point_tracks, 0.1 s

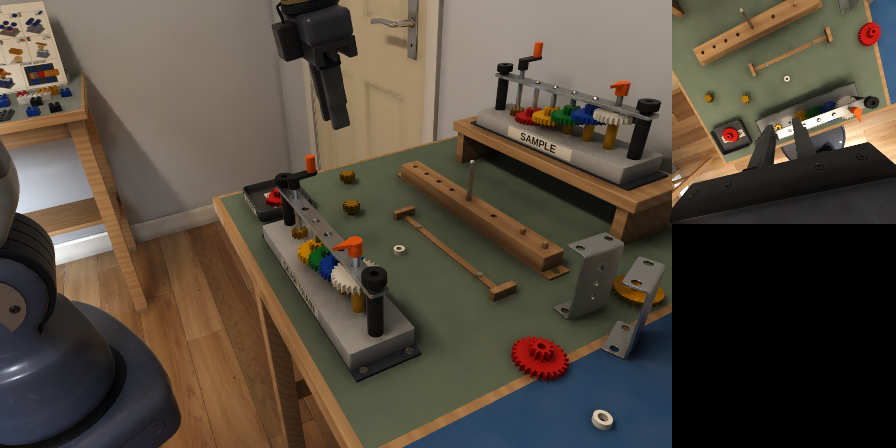R -2 -133 571, 20 81 55, 34 47 -81, 26. Base. Camera 1215, -6 -85 -52
0: (310.6, 6.8, 0.504)
1: (327.2, 107.2, 0.590)
2: (339.9, 118.0, 0.552)
base: (0.000, 0.000, 0.000)

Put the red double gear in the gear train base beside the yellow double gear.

0: (344.8, 9.6, 0.470)
1: (358.0, 116.1, 0.554)
2: (373.1, 128.1, 0.517)
